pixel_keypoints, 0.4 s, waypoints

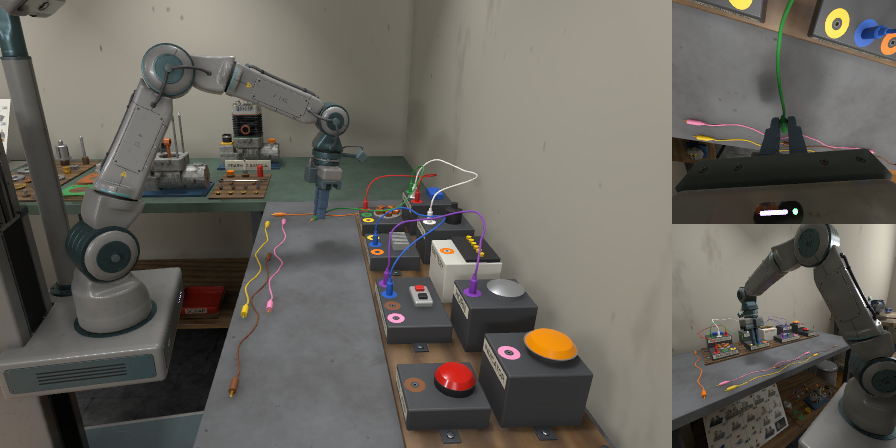R -39 -27 1128, -13 94 31, 36 34 -87, 10. Camera 495, 0 -93 -37

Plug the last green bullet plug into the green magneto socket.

R467396546481461546481465554
